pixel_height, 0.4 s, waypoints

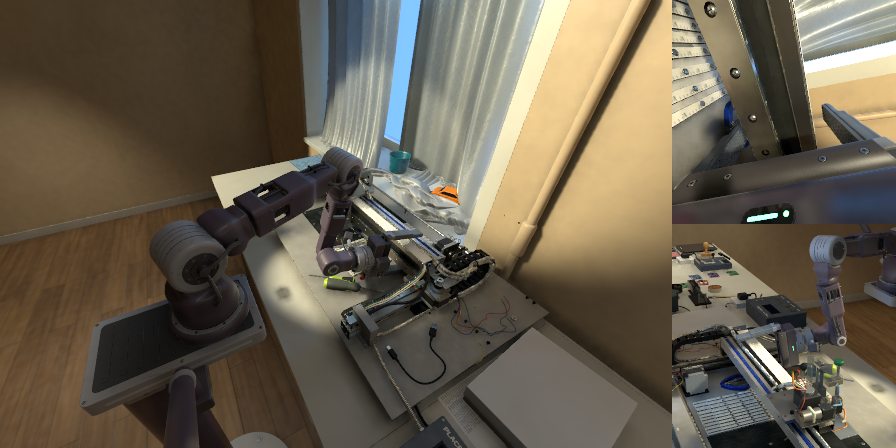R 217 536 619, 91 16 38, 15 -99 7, 109. Camera 613, 0 58 81, 100 0 0

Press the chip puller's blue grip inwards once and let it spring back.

R408248076500500501501
